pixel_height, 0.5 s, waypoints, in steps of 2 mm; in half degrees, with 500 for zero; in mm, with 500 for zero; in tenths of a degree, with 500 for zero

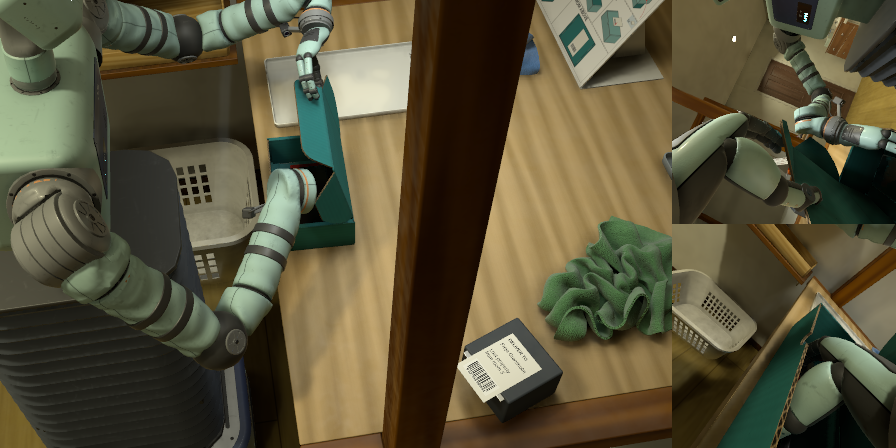R -115 1268 1011, -2 100 2, -9 -2 100, 77, tips 13 -5 104, 18 85 106, 3 85 105. L -48 1069 1126, 23 75 -63, 26 57 78, 58, tips 19 -4 105, 15 -75 105, 4 -75 105. Base. Camera 2082, -1 79 61, 100 1 0

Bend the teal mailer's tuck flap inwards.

R284212403497500501499t500502501i500499500m500503502 L314098501536506477497t483498499i505503501m500500500 B500500500
